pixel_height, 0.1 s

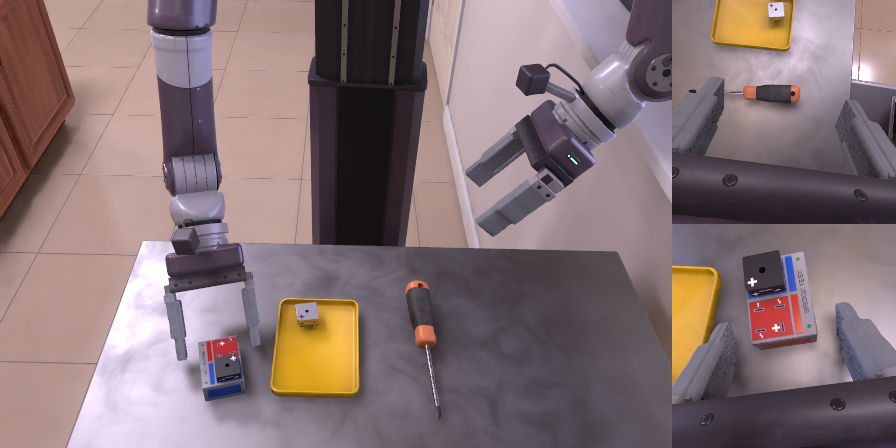R -143 635 465, 17 69 -70, -97 0 -24, 82. L 184 454 548, -65 76 -4, 6 10 99, 94. Camera 660, 1 67 74, 100 -1 0

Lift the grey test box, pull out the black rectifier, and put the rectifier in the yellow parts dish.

R217342025500500500460 L484196205
